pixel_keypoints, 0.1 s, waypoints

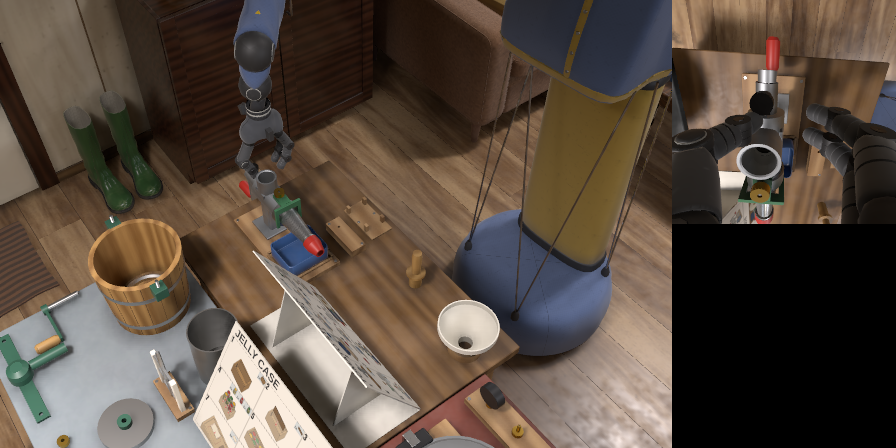R -179 -151 2016, 3 65 76, 81 -46 36, 48, tips 0 -36 177, 15 35 178, -15 35 178. Base. Camera 1621, -3 -65 -76

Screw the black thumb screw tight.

R420356502412417502438398503t500500500i500501500m500500500 B500500500
